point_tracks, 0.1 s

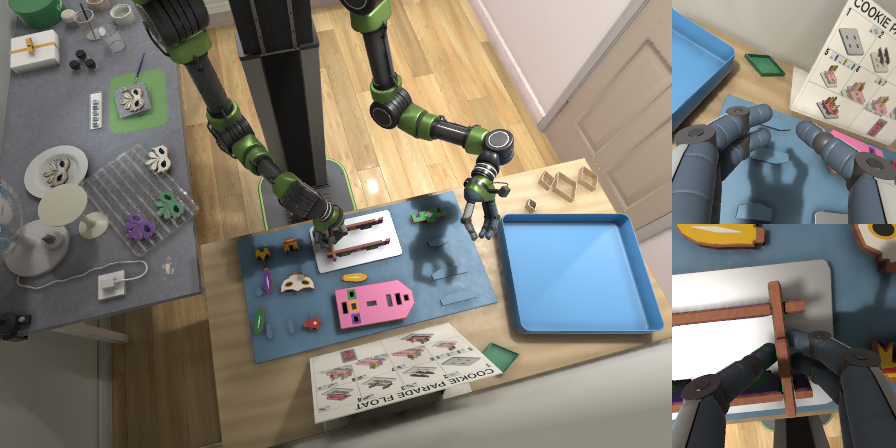R -18 54 1183, 3 59 81, -97 19 -11, 6, tips 0 -13 145, 12 10 147, -12 11 147. L 382 26 1025, 6 99 14, -90 11 -43, 20, tips 0 19 145, 12 -18 147, -12 -18 147. Base. Camera 1172, -1 -39 -92
0: (327.6, 216.9, 1.086)
1: (333.4, 239.6, 1.185)
2: (325.0, 241.3, 1.182)
3: (0.000, -0.013, 0.145)
4: (0.012, 0.010, 0.147)
5: (-0.012, 0.011, 0.147)
10: (478.6, 187.5, 1.008)
11: (473.1, 233.6, 1.016)
12: (484.3, 231.7, 1.033)
13: (0.000, 0.019, 0.145)
14: (0.012, -0.018, 0.147)
15: (-0.012, -0.018, 0.147)
base: (0.000, 0.000, 0.000)

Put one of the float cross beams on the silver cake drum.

0: (327.6, 216.7, 1.086)
1: (333.4, 239.5, 1.184)
2: (324.9, 241.2, 1.181)
3: (0.000, -0.014, 0.145)
4: (0.012, 0.011, 0.147)
5: (-0.012, 0.012, 0.147)
10: (478.6, 187.5, 1.008)
11: (473.2, 233.6, 1.016)
12: (484.3, 231.8, 1.033)
